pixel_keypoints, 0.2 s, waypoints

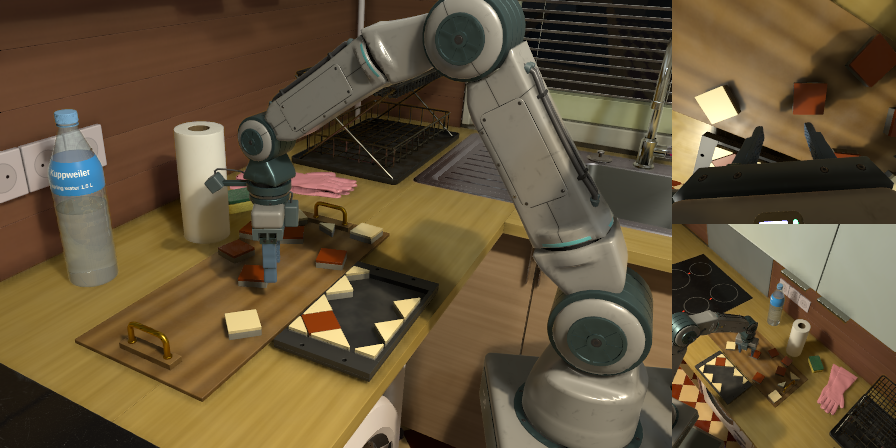R -107 68 1007, -1 90 43, -1 -43 90, 57. Base. Camera 559, 2 -90 -43

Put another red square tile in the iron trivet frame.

R419455531419567531427535529 B500500500
